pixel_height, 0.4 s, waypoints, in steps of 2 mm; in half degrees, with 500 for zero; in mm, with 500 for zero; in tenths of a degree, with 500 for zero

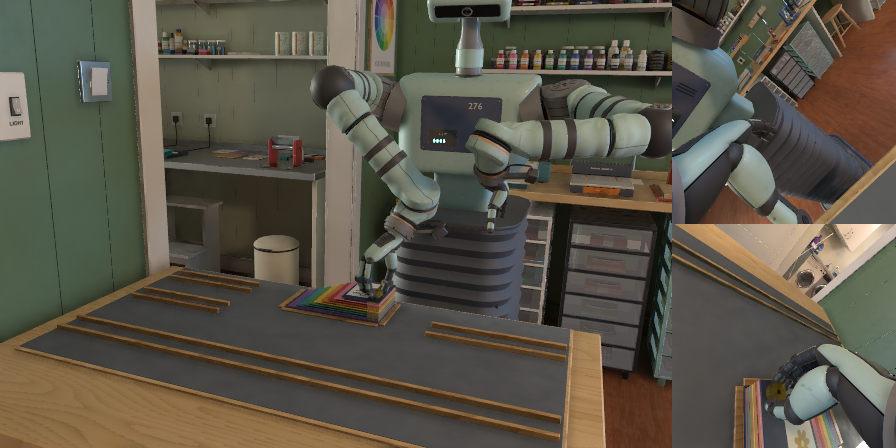R 89 414 1118, 0 100 0, -90 0 -44, 18, tips 13 24 104, 20 55 105, 6 56 105. L 321 287 1153, -3 100 4, -38 2 -92, 81, tips 13 25 94, 18 -104 95, 3 -104 96. Base. Camera 1267, 0 24 97, 100 -2 0

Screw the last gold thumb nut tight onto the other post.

R376289426500546500485t501510497i499496499m500494498 L494224490t500500500i500500500m500500500 B500500500
